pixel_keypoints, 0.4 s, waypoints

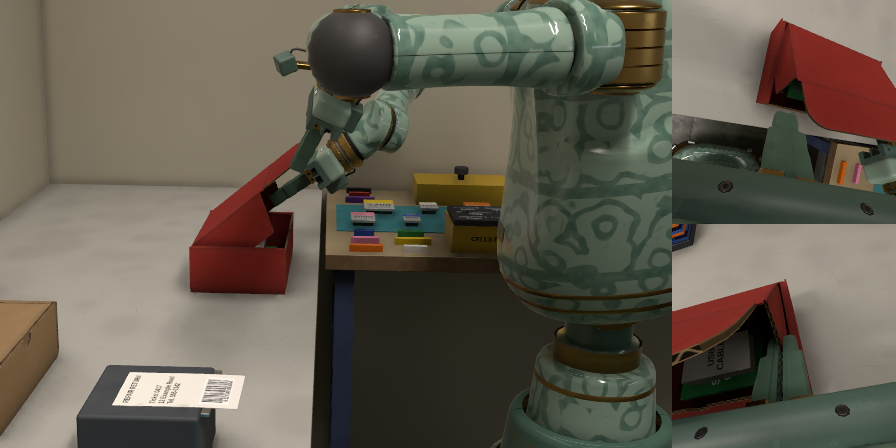R -97 -45 1622, -82 55 15, 3 -22 97, 2. L -52 -88 1378, -44 78 45, 1 -50 87, 0. Base. Camera 1260, 2 -97 -25

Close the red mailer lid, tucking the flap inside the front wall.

R500399500441461502442458499 L497254567468364550468369547 B500500500
